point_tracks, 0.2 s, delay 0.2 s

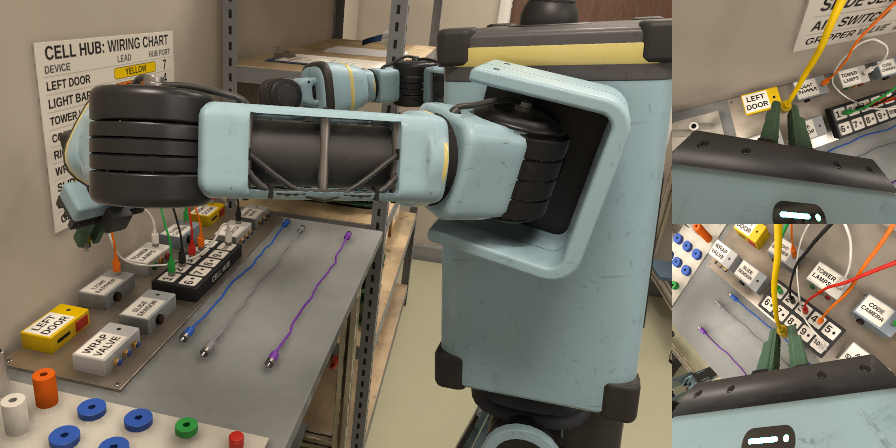R -206 -66 1142, -46 88 -9, -62 -25 75, 12. L -374 18 896, -52 55 65, 65 -23 72, 12. Base. Camera 546, 6 -93 -36
0: (257.1, 134.2, 1.152)
1: (232.0, 190.3, 1.130)
2: (223.9, 186.9, 1.154)
10: (109.0, 188.0, 0.818)
11: (97.2, 232.4, 0.907)
12: (76.8, 237.7, 0.884)
base: (0.000, 0.000, 0.000)

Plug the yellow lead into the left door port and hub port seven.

0: (241.6, 180.9, 1.129)
1: (207.9, 235.1, 1.110)
2: (203.1, 231.5, 1.125)
10: (85.2, 231.3, 0.860)
11: (71.6, 269.7, 0.945)
12: (59.2, 273.5, 0.930)
